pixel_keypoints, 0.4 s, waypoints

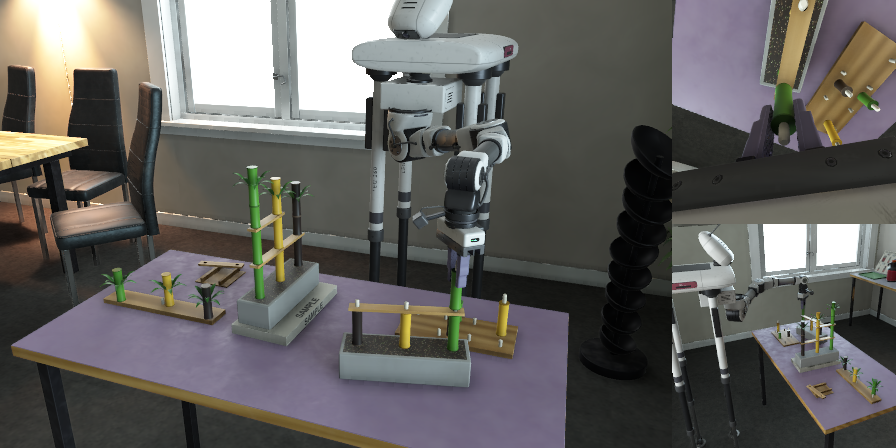R 250 112 1204, 1 94 35, -32 -33 89, 22. Base. Camera 761, -1 -94 -35

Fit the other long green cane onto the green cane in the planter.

R623514505621597515617590498
